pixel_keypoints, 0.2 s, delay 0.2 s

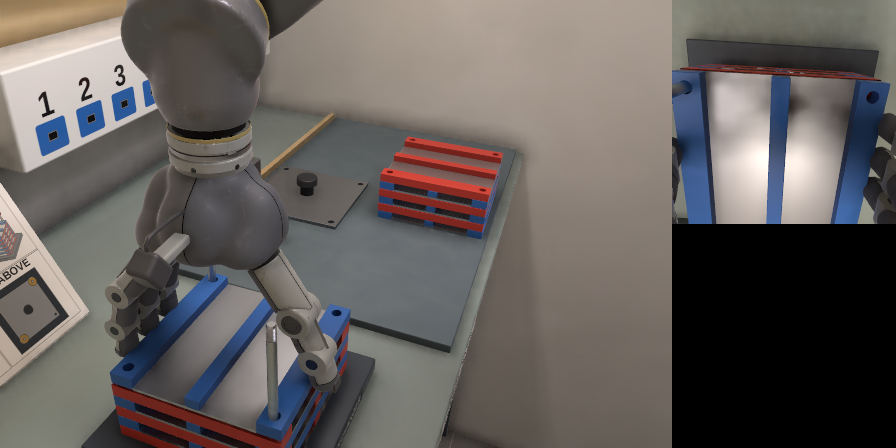R -99 103 519, -4 85 52, -94 -22 28, 152, tips 0 -95 174, 30 82 178, 0 82 178, -30 82 179. Base. Camera 462, 4 -86 -51

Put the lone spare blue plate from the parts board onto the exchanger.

R382501504478713504308635503t500496497i500504500m500504500r500504500 B500500500
